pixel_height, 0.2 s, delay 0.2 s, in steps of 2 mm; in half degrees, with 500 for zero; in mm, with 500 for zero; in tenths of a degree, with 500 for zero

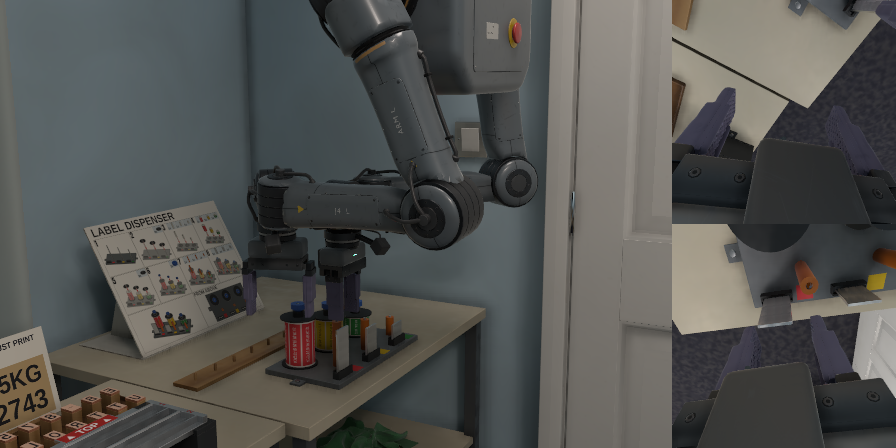R 8 428 1451, 0 100 0, 48 0 88, 52. L -104 393 1347, 0 100 0, 98 0 -20, 94. Base. Camera 1347, 0 18 98, 100 2 0

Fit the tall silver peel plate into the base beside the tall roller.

R344304463500499500500 L279307477 B500500500
